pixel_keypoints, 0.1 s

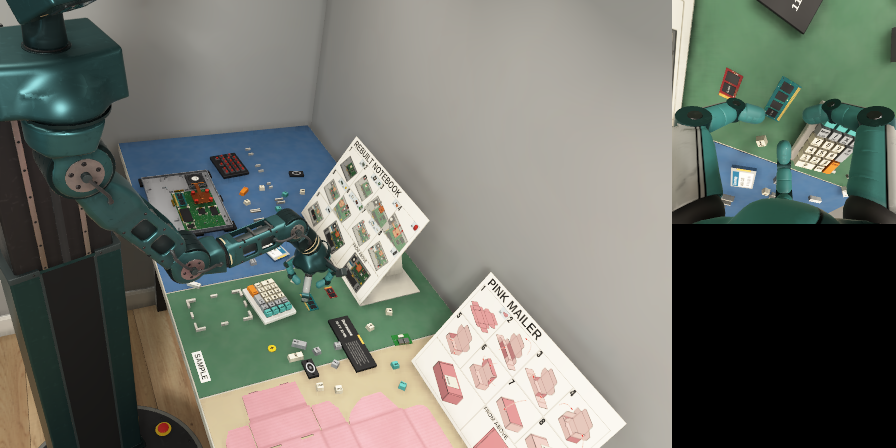R -76 172 1567, -13 78 61, -90 16 -40, 47, tips 0 -32 137, 27 16 136, -28 16 137. Base. Camera 1139, 14 -78 -61

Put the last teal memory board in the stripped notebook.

R476550501484597502458605500t500500500i500500500m500500500 B500500500
